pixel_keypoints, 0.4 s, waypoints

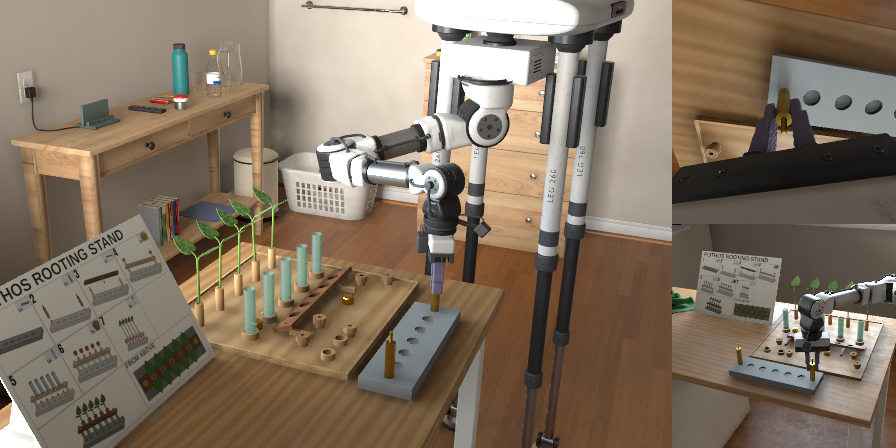R 206 126 1642, -2 94 35, -1 35 -94, 17. Base. Camera 775, 2 -94 -35

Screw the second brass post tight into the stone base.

R602509500598582503600598497 B500500500
